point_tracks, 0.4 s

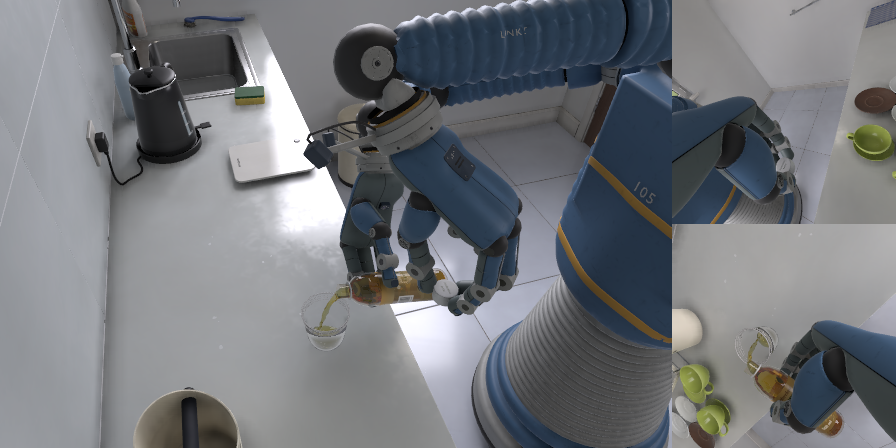R 84 113 942, 25 83 -50, -31 56 77, 44, tips 27 41 197, 36 111 199, 7 109 199, -22 108 193. L 149 85 694, 0 73 68, -88 -33 35, 21, tips 26 -50 197, 41 -97 199, 10 -95 199, -19 -69 90. Camera 1702, 0 -73 -69
0: (362.2, 230.0, 1.002)
1: (387.1, 276.0, 0.917)
2: (374.2, 292.2, 0.966)
3: (0.027, 0.041, 0.197)
4: (0.036, 0.111, 0.199)
5: (0.007, 0.109, 0.199)
6: (-0.022, 0.108, 0.193)
10: (460.1, 220.8, 0.612)
11: (431.0, 280.3, 0.701)
12: (459.5, 291.5, 0.687)
13: (0.026, -0.050, 0.197)
14: (0.041, -0.097, 0.199)
15: (0.010, -0.095, 0.199)
16: (-0.019, -0.069, 0.090)

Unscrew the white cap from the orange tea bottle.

0: (361.3, 229.8, 1.001)
1: (384.7, 277.9, 0.922)
2: (375.4, 290.2, 0.960)
3: (0.031, 0.085, 0.182)
4: (0.036, 0.083, 0.191)
5: (0.007, 0.094, 0.195)
6: (-0.022, 0.103, 0.192)
10: (460.3, 220.8, 0.612)
11: (436.3, 282.3, 0.698)
12: (454.3, 289.3, 0.689)
13: (0.027, -0.079, 0.188)
14: (0.039, -0.081, 0.193)
15: (0.010, -0.083, 0.193)
